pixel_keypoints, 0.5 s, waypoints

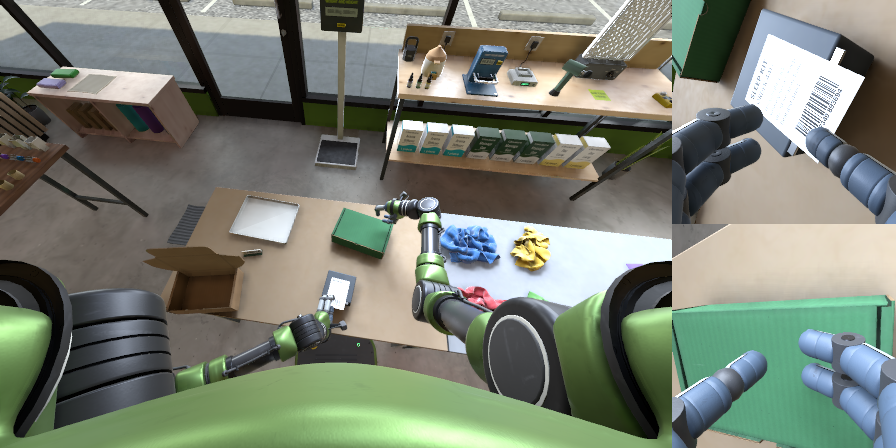R 203 -34 1004, -28 20 94, 87 48 16, 20, tips 0 -19 145, 12 17 146, -12 18 147. L -20 294 839, 23 -29 93, 12 96 26, 26, tips 0 22 146, 12 -21 147, -12 -21 147. Base. Head 0 60. Camera 1806, 0 -50 -87

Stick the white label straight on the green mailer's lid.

R559476500542485501548489499t500500500i500500501m500500501 L480674513493643509496627494t500500499i500500500m500500500 B500500500
